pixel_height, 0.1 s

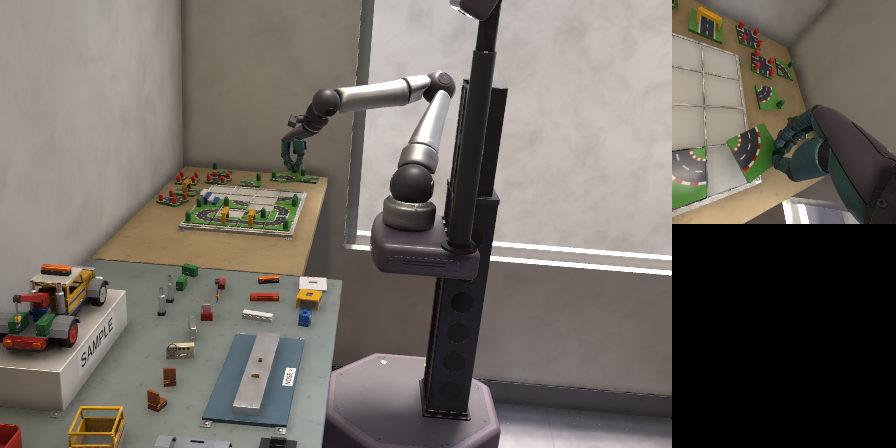R -89 536 1956, 5 100 7, -74 -1 67, 7, tips 15 36 125, 23 58 125, 7 58 125, -10 41 60, -22 40 54. Base. Camera 623, 2 34 94, 100 -6 0

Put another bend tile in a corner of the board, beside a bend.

R297166088502522499493t500504499i500499500m500498499r500500500l500500500 B500500500
